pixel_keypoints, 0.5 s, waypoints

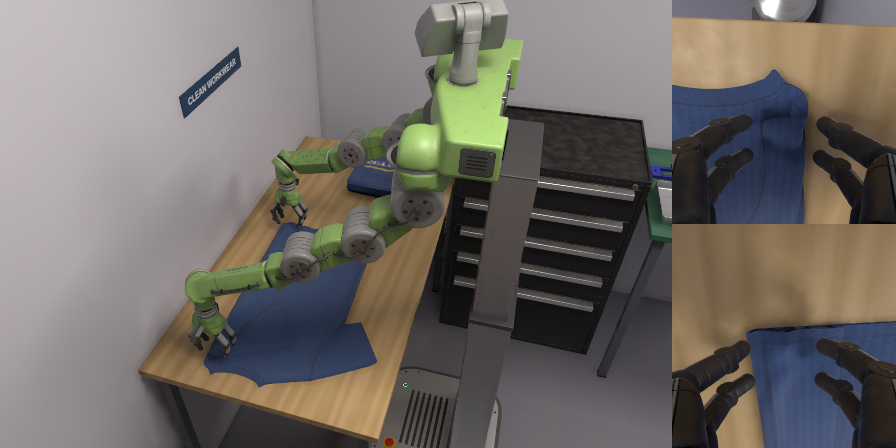R -171 -15 2065, 1 76 64, 95 20 -25, 60, tips 18 -38 147, 18 38 146, -18 38 146, -18 -37 146. L -354 355 1627, 1 76 64, -95 -20 25, 59, tips 18 38 147, 18 -37 147, -18 -38 146, -18 37 146. Base. Camera 1344, -4 -77 -63

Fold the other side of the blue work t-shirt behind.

R452438482443474484466482482t500500500i500501500m500500500r500500500 L372622479365659480393670478t500500500i500500500m500499500r500500500 B500500500
